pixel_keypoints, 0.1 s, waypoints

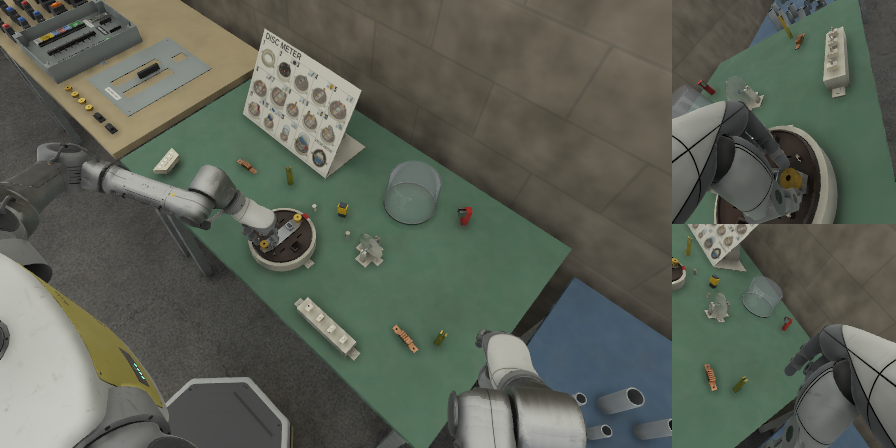R 247 250 709, -1 54 84, 23 -82 52, 54, tips 11 2 134, 16 99 135, 7 47 80, -11 43 71. L -195 51 1120, -2 54 84, -98 -17 8, 13, tips 15 -30 134, 16 -71 135, 7 -48 70, -11 -45 63. Base. Camera 1044, 1 -54 -84

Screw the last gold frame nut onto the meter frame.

R666687500641752498642683502t500500500i500500500m500500500r500500499 L421491499423527498433526502t500500500i500499500m500501509r500502509 B499499500
